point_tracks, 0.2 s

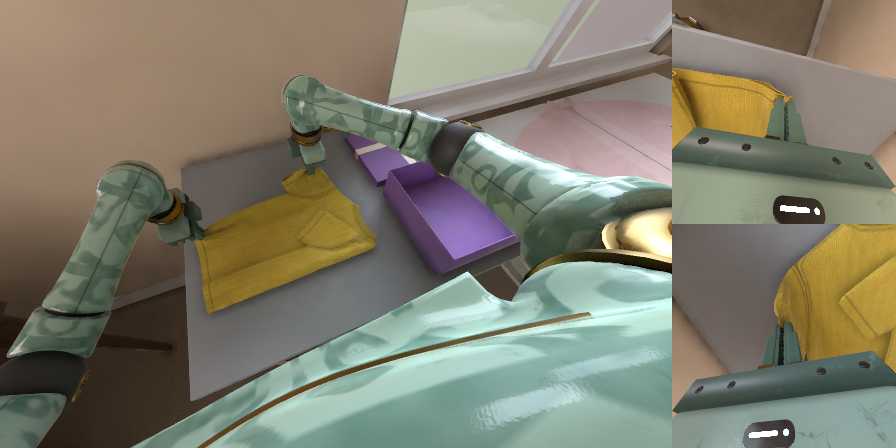R -71 -149 609, -6 39 92, 36 87 -34, 3. L -344 23 561, -5 40 92, -37 -86 35, 3. Base. Head -25 58. Camera 534, 0 -53 -85
0: (306.5, 134.9, 0.498)
1: (307.7, 164.7, 0.613)
2: (310.4, 171.4, 0.605)
10: (167.2, 210.5, 0.451)
11: (196.8, 228.1, 0.565)
12: (198.2, 236.0, 0.557)
base: (0.000, 0.000, 0.000)
head: (-0.435, 1.011)

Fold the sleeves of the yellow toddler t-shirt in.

0: (309.5, 139.0, 0.478)
1: (309.9, 167.6, 0.593)
2: (312.6, 174.3, 0.587)
10: (166.5, 214.3, 0.441)
11: (196.3, 229.4, 0.556)
12: (197.8, 237.5, 0.549)
